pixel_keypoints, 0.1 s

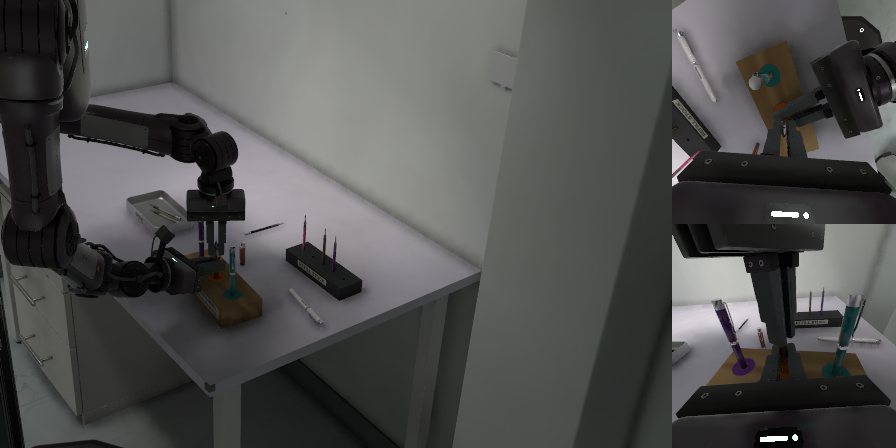R -240 80 1734, 69 -10 71, 69 38 -61, 10. L -238 48 1716, -6 88 48, -99 2 -15, 8. Base. Camera 998, 6 -87 -48

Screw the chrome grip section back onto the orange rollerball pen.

R331570500377554498384561502 L380454500376533504384536498 B500500500
